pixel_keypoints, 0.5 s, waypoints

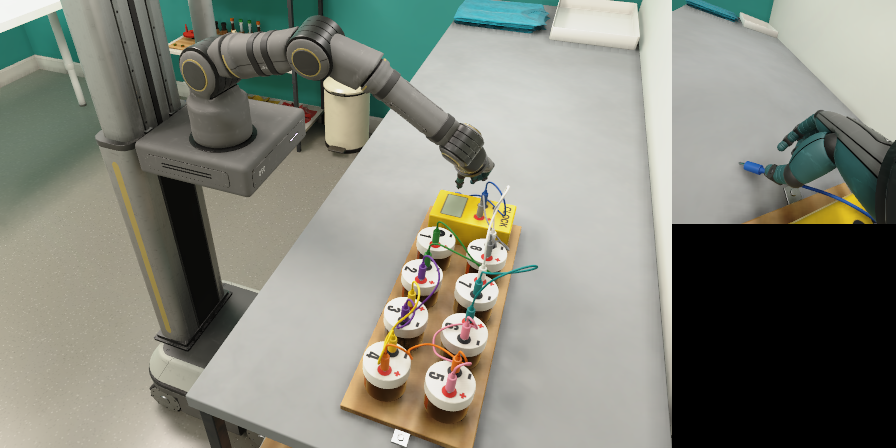R 289 -92 1163, -16 49 86, 90 -28 33, 13, tips 12 21 104, 13 57 105, 5 36 63. Base. Camera 730, -1 -78 -63

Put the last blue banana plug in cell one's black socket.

R640406535615457530627452530t500501500i500500500m500500500 B500500500
